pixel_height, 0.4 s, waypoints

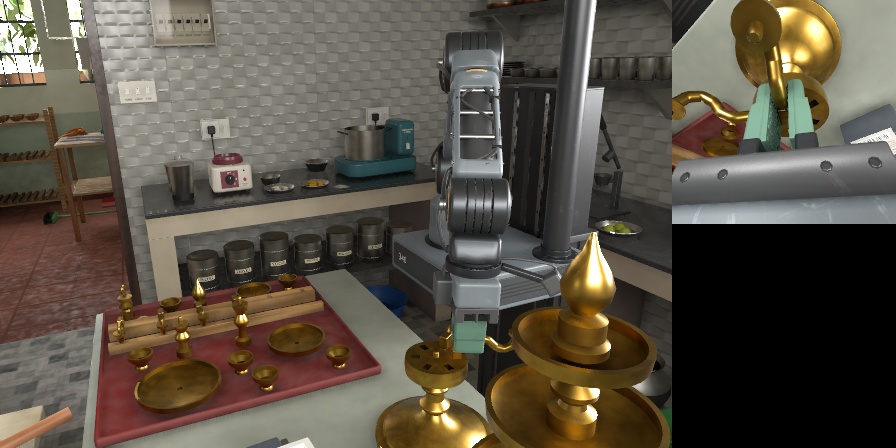R 166 370 623, -2 100 0, -8 0 -100, 11. Base. Camera 528, -1 31 95, 100 3 0

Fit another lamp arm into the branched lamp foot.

R466345148500500500489
